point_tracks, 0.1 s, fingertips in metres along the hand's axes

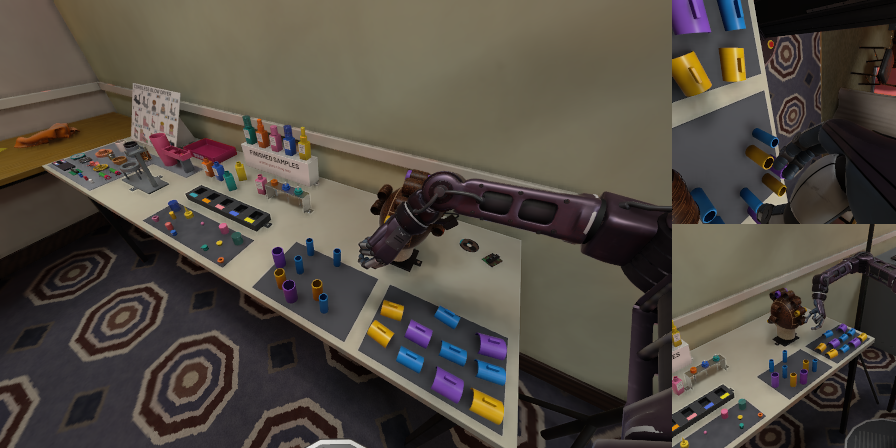R 73 55 529, -43 12 89, -43 85 -32, 31, tips 13 17 104, 20 61 105, 5 61 106, -8 34 55, -18 33 50. Base. Head 0 42. Camera 1337, 0 -74 -67
0: (406.3, 246.5, 0.422)
1: (372.5, 237.9, 0.537)
2: (363.6, 258.6, 0.521)
3 thumb: (0.013, 0.017, 0.104)
4 index: (0.020, 0.061, 0.105)
5 middle: (0.005, 0.061, 0.106)
6 ring: (-0.008, 0.034, 0.055)
7 little: (-0.018, 0.033, 0.050)
base: (0.000, 0.000, 0.000)
head: (-0.008, 0.733)

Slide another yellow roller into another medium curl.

0: (388.5, 243.3, 0.427)
1: (363.9, 242.0, 0.546)
2: (353.3, 261.1, 0.526)
7 little: (-0.017, 0.033, 0.050)
